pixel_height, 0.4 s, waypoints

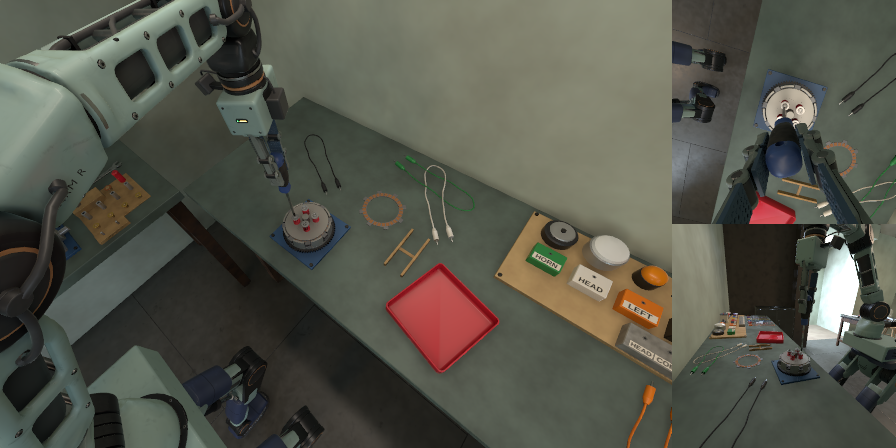R -151 430 404, 2 100 -1, 15 1 99, 31. Base. Camera 689, -7 84 53, 100 9 0

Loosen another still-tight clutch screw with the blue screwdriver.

R275167261500610500470 B500500500
